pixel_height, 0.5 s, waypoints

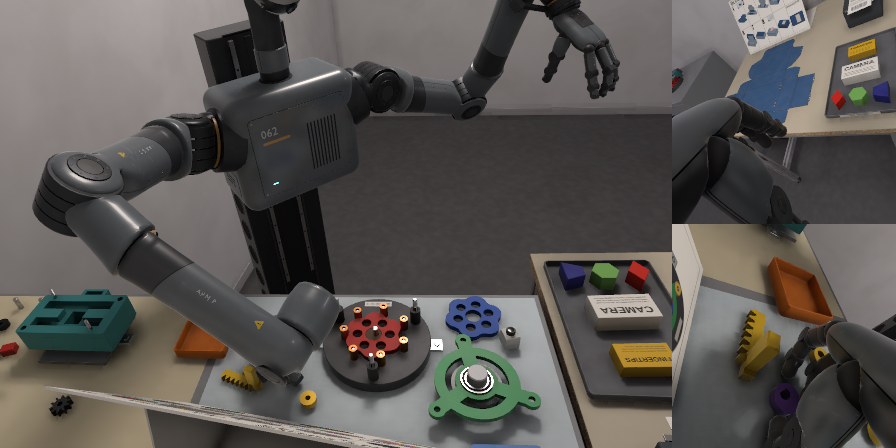R -178 664 503, 1 100 -1, -72 1 69, 21, tips 18 21 107, 26 74 108, 6 43 74, -13 40 66. L 437 382 934, 0 100 0, -52 0 85, 96, tips 17 13 122, 29 -106 123, 6 -107 125, -18 -107 121. Base. Camera 663, -7 58 81, 99 12 0

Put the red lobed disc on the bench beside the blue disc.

R267335088500500500501t500500500i500499501m500500500r500500500 L571082281 B500500500
